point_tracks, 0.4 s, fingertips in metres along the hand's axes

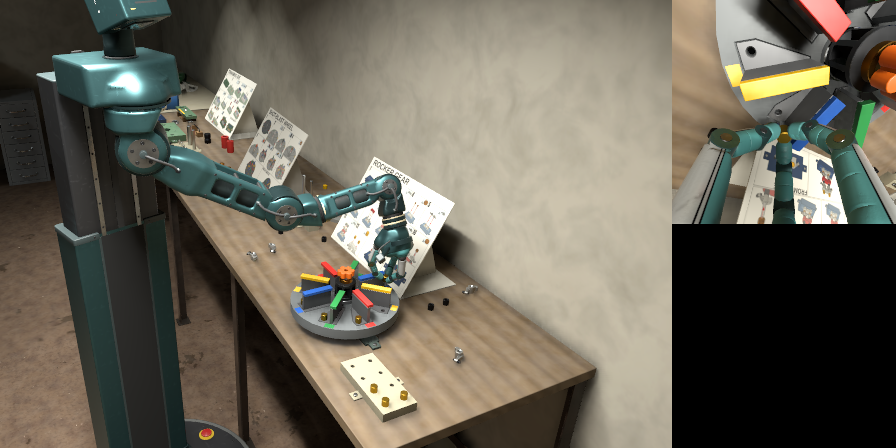R 132 135 1549, -13 80 59, -54 -55 64, 11, tips 0 -13 152, 12 7 152, -12 7 152. Base. Camera 878, 3 -90 -42
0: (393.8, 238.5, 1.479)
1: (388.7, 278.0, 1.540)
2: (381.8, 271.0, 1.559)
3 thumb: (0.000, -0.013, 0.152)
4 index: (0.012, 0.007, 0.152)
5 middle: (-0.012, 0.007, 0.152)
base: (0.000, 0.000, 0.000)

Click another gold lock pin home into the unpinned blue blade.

0: (393.7, 239.3, 1.479)
1: (387.5, 277.6, 1.543)
2: (382.9, 273.0, 1.556)
3 thumb: (0.000, 0.000, 0.144)
4 index: (-0.005, -0.004, 0.141)
5 middle: (0.005, -0.005, 0.140)
